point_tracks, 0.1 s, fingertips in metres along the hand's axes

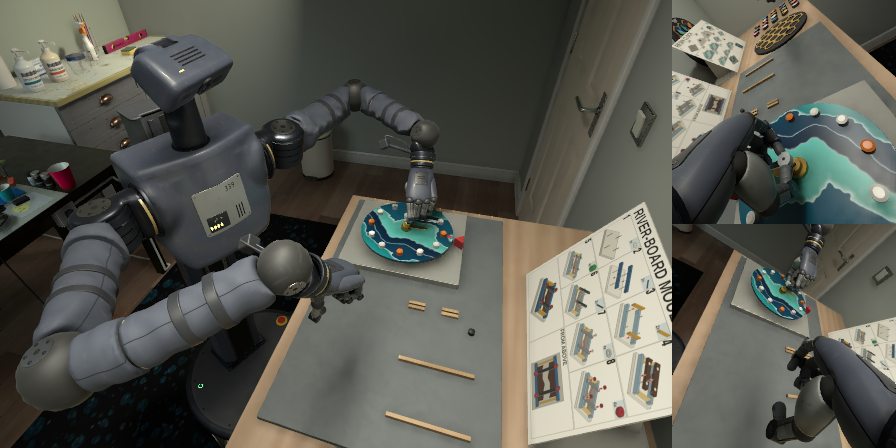R -5 146 698, 5 77 64, 62 -53 58, 28, tips 16 18 106, 16 77 107, 6 44 74, -10 40 66, -21 39 59. L 195 -13 1017, -4 79 61, 11 -60 79, 5, tips 18 -32 106, 18 -61 108, 7 -44 66, -10 -42 60, -21 -41 54. Base. Camera 742, -5 -77 -64
0: (328.4, 256.3, 0.621)
1: (324.0, 311.5, 0.684)
2: (340.2, 294.7, 0.712)
3 thumb: (0.016, 0.018, 0.106)
4 index: (0.016, 0.077, 0.107)
5 middle: (0.006, 0.044, 0.074)
6 ring: (-0.010, 0.040, 0.066)
7 little: (-0.021, 0.039, 0.059)
10: (415.5, 179.0, 0.944)
11: (407.9, 215.2, 1.027)
12: (408.3, 220.8, 1.007)
13 thumb: (0.018, -0.032, 0.106)
14 index: (0.018, -0.061, 0.108)
15 middle: (0.007, -0.044, 0.066)
16 ring: (-0.010, -0.042, 0.060)
17 little: (-0.021, -0.041, 0.054)
base: (0.000, 0.000, 0.000)

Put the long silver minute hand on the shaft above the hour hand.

0: (328.4, 256.5, 0.621)
1: (324.0, 311.8, 0.684)
2: (340.3, 294.9, 0.712)
3 thumb: (0.016, 0.017, 0.106)
4 index: (0.016, 0.077, 0.108)
7 little: (-0.021, 0.039, 0.060)
10: (415.2, 178.9, 0.945)
11: (407.9, 215.7, 1.025)
12: (408.2, 220.6, 1.008)
13 thumb: (0.018, -0.033, 0.105)
14 index: (0.018, -0.057, 0.107)
